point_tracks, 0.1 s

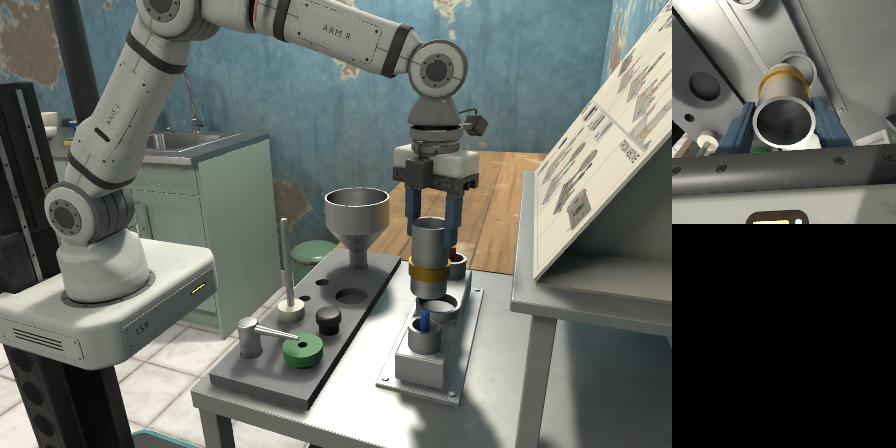R 138 12 651, 3 93 35, 68 24 -69, 53. Camera 417, -4 -94 -35
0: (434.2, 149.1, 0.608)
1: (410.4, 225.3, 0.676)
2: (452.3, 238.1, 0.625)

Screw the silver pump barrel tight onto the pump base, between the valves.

0: (444.3, 151.1, 0.599)
1: (422.2, 229.1, 0.664)
2: (459.6, 240.3, 0.619)
